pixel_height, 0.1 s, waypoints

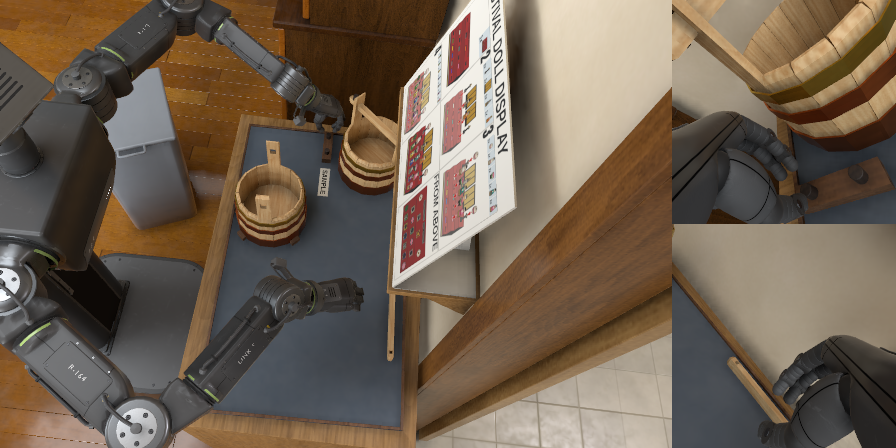R 78 1034 370, 19 97 14, 94 -22 25, 24, tips 13 21 104, 18 57 105, 3 58 105, -10 58 103, -24 60 92. L 52 1111 858, 0 100 0, -97 0 -23, 19, tips 13 -24 104, 20 -55 105, 5 -56 106, -8 -34 56, -18 -33 50. Base. Camera 1183, 6 89 46, 100 -6 0

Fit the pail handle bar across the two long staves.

R376320127501520506499t500500500i500500500m500501500r500501500l500500500 L327127072499501501501t500500500i500501500m500500499r500500500l500500500 B500500500
